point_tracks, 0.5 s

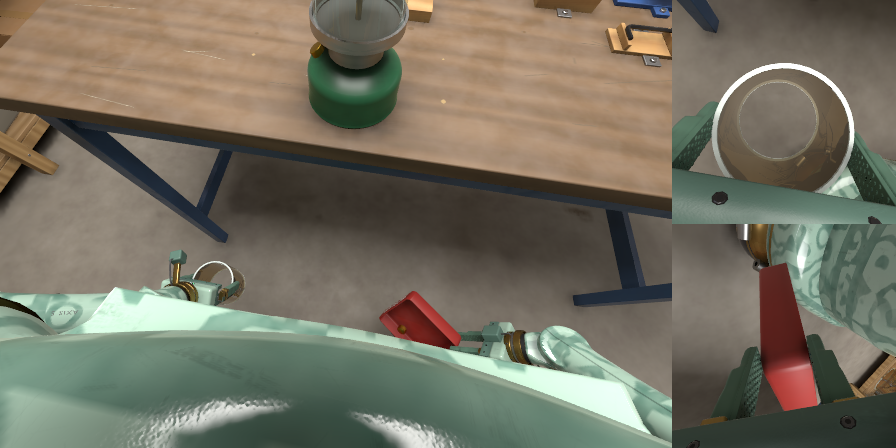R 316 306 666, -61 28 74, -62 42 -66, 40. L -314 150 669, 5 -2 100, 98 17 -4, 103. Base. Head 10 69. Camera 1163, 0 -36 -93
0: (510.2, 345.7, 0.577)
1: (461.6, 334.2, 0.686)
2: (454.6, 351.1, 0.646)
10: (183.5, 294.9, 0.549)
11: (236.1, 285.5, 0.666)
12: (189.9, 276.9, 0.671)
base: (0.000, 0.000, 0.000)
head: (0.173, 1.200)

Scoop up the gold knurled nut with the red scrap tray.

0: (524.8, 347.7, 0.533)
1: (469.6, 336.9, 0.637)
2: (464.2, 351.0, 0.606)
10: (170.2, 292.7, 0.505)
11: (227.0, 282.6, 0.622)
12: (181.6, 274.1, 0.627)
head: (0.172, 1.197)
